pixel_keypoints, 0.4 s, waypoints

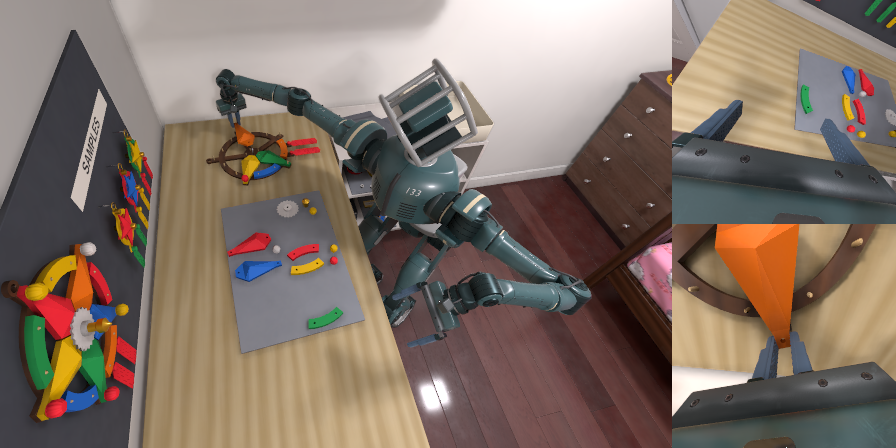R -436 -437 1566, -5 58 81, -84 42 -35, 18. L 174 240 908, -79 44 42, -23 -86 46, 110. Base. Camera 1077, 5 -59 -81

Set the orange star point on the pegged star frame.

R394316503402350501397353504 B500500500
